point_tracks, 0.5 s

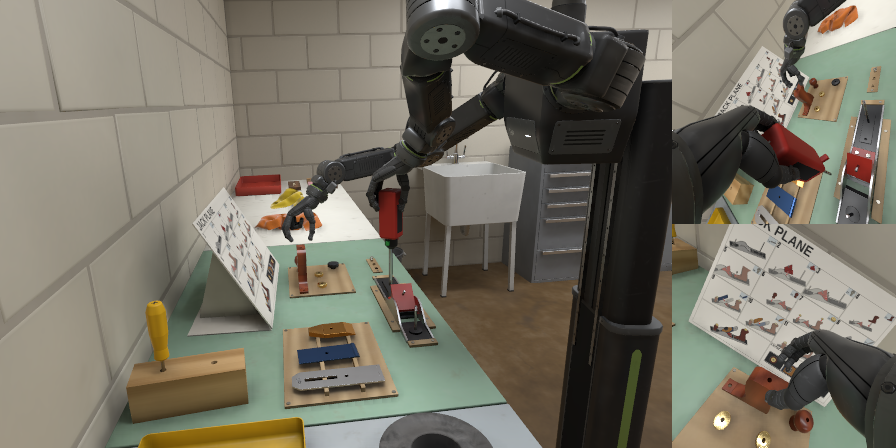R -98 37 1233, 6 100 3, -99 7 -9, 40, tips 12 13 104, 20 65 105, 6 66 105, -8 34 55, -18 33 50. L 120 -40 975, 6 96 28, 86 10 -50, 35, tips 8 -14 104, 18 -62 105, 4 -63 105, -11 -61 103, -24 -58 92. Base. Camera 1357, -3 -96 -27
0: (296.8, 193.1, 1.229)
1: (310.4, 235.6, 1.236)
2: (288.8, 237.1, 1.230)
3: (0.012, 0.013, 0.104)
4: (0.020, 0.065, 0.105)
5: (0.006, 0.066, 0.105)
6: (-0.008, 0.034, 0.055)
7: (-0.018, 0.033, 0.050)
10: (388.4, 150.0, 0.941)
11: (401.4, 205.9, 0.961)
12: (378.1, 203.9, 0.989)
13: (0.008, -0.014, 0.104)
14: (0.018, -0.062, 0.105)
15: (0.004, -0.063, 0.105)
16: (-0.011, -0.061, 0.103)
17: (-0.024, -0.058, 0.092)
base: (0.000, 0.000, 0.000)

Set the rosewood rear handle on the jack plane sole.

0: (296.9, 193.1, 1.229)
1: (310.4, 235.6, 1.235)
2: (288.8, 237.0, 1.230)
7: (-0.017, 0.033, 0.050)
10: (377.5, 149.3, 0.884)
11: (387.2, 208.9, 0.905)
12: (371.6, 206.3, 0.931)
13: (0.014, -0.058, 0.084)
14: (0.017, -0.039, 0.097)
15: (0.004, -0.048, 0.100)
16: (-0.010, -0.055, 0.101)
17: (-0.023, -0.058, 0.091)
